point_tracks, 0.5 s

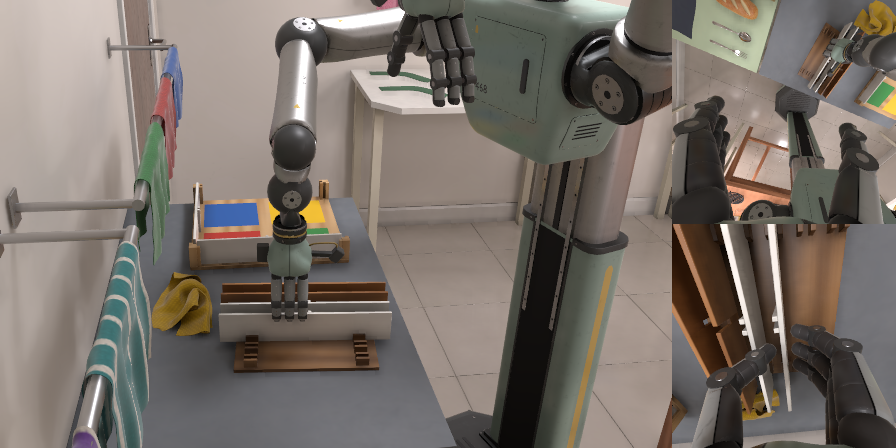R -85 154 1315, -3 90 44, 6 44 -90, 17, tips 0 -18 145, 23 17 146, 0 17 147, -23 17 146. L 118 -199 978, -3 90 44, -45 -40 79, 126, tips 0 76 145, 23 -74 147, 0 -74 147, -23 -74 147. Base. Camera 800, 3 -90 -44
0: (288.8, 249.3, 1.263)
1: (288.7, 301.5, 1.332)
2: (288.6, 312.6, 1.299)
3: (0.000, -0.018, 0.145)
4: (0.023, 0.017, 0.146)
5: (0.000, 0.017, 0.147)
6: (-0.023, 0.017, 0.146)
10: (429.0, -14.2, 0.925)
11: (393.9, 65.2, 1.036)
12: (452.8, 91.2, 0.920)
13: (0.000, 0.076, 0.145)
14: (0.023, -0.074, 0.147)
15: (0.000, -0.074, 0.147)
16: (-0.023, -0.074, 0.147)
base: (0.000, 0.000, 0.000)

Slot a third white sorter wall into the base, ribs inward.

0: (288.9, 258.0, 1.270)
1: (288.7, 309.6, 1.339)
2: (288.8, 320.8, 1.305)
3: (0.000, -0.019, 0.145)
10: (428.9, -14.2, 0.925)
11: (393.8, 65.2, 1.036)
12: (452.7, 91.1, 0.919)
